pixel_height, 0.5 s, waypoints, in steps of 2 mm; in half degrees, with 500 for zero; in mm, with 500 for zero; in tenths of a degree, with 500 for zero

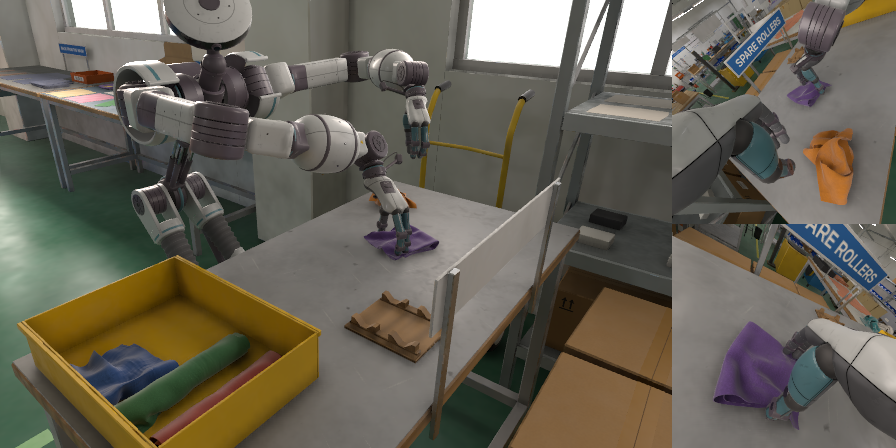R 155 593 1189, 0 100 -2, 39 -1 -92, 99, tips 22 1 155, 30 119 155, 6 122 155. L 251 441 1514, -1 100 0, -20 0 98, 30, tips 22 -33 153, 30 -83 154, 6 -83 154. Base. Camera 1465, 0 42 91, 100 -1 0

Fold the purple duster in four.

R391238435501500500496t500501499i500496500m500498500 L412150512500500500501t500500500m500499500 B500500500
